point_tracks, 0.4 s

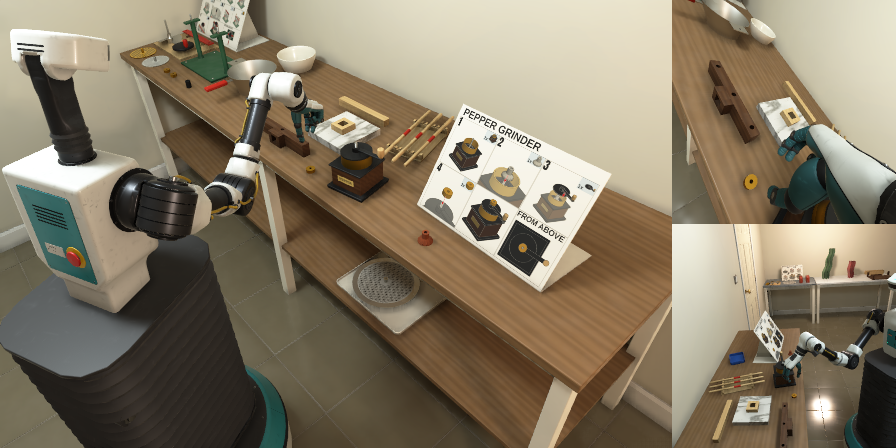R -90 -272 1508, 7 76 64, 37 -62 69, 44, tips 15 18 125, 24 77 125, 6 76 125, -10 40 66, -21 39 60. Base. Camera 909, -7 -76 -65
0: (300.3, 94.9, 1.431)
1: (300.6, 137.4, 1.486)
2: (309.3, 126.8, 1.530)
3: (0.015, 0.018, 0.125)
4: (0.024, 0.077, 0.125)
5: (0.006, 0.076, 0.125)
6: (-0.010, 0.040, 0.066)
7: (-0.021, 0.039, 0.060)
base: (0.000, 0.000, 0.000)

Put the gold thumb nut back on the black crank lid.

0: (303.3, 119.9, 1.482)
1: (303.4, 160.0, 1.538)
2: (311.8, 149.1, 1.582)
4: (0.023, 0.077, 0.125)
5: (0.006, 0.077, 0.125)
